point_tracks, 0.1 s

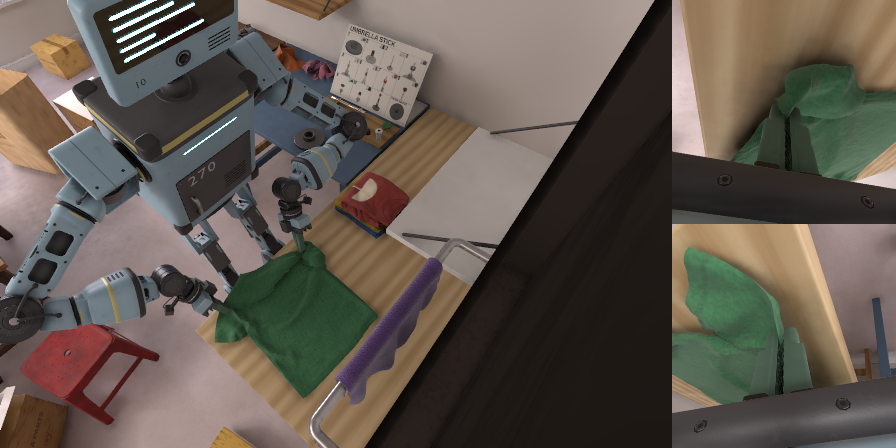R -334 255 1117, 50 51 69, -55 -42 72, 3. L -117 76 1233, 17 88 45, 69 23 -69, 2. Base. Camera 1854, -4 -58 -81
0: (193.4, 292.4, 1.033)
1: (225.4, 310.0, 1.108)
2: (222.8, 305.5, 1.125)
10: (291.8, 213.9, 1.179)
11: (301.9, 246.8, 1.225)
12: (297.7, 245.0, 1.241)
base: (0.000, 0.000, 0.000)

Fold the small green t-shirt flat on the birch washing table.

0: (193.4, 292.4, 1.033)
1: (225.5, 310.2, 1.107)
2: (222.7, 305.3, 1.126)
10: (291.9, 213.9, 1.179)
11: (301.7, 246.7, 1.226)
12: (297.9, 245.1, 1.240)
